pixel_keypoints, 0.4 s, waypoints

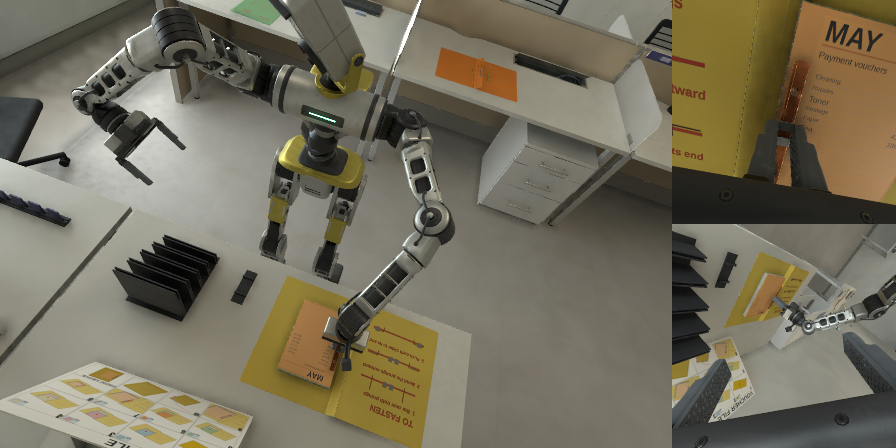R -422 -149 924, 70 67 24, 70 -71 -7, 110. L 9 338 1040, -17 57 81, -94 -35 5, 14. Base. Camera 1064, 17 -57 -80

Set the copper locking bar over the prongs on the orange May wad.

L509661509499681508505684508 B500500500
